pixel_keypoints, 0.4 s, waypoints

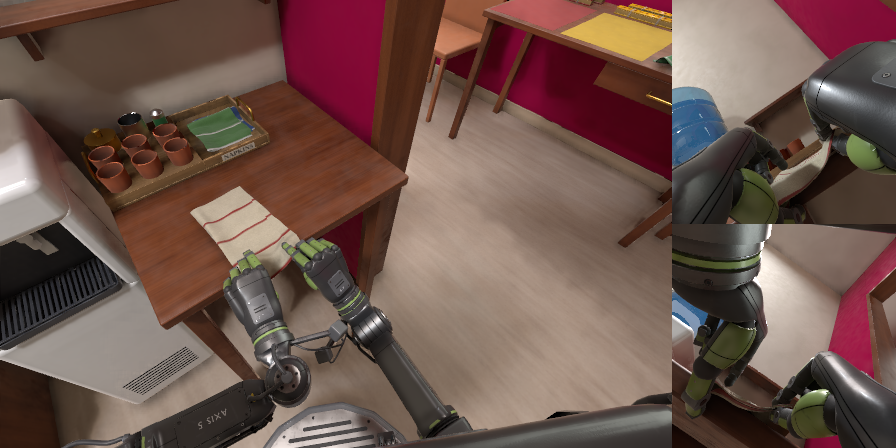R -90 47 617, -71 -51 49, -10 -61 -79, 0, tips 16 39 125, 20 52 126, 6 45 63, -10 43 56, -22 41 51. L -160 87 609, -39 -27 88, 26 88 39, 28, tips 15 -16 124, 16 -75 125, 6 -44 73, -10 -40 65, -21 -39 59. Base. Head -8 52. Camera 535, 0 -62 -79

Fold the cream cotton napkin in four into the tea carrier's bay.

R496589500t501518493i500483493m500500500r500500500l500500500 L433613487422580486414553488t499497500i499501500m500500501r500500500l500500500 B500500500 E500500
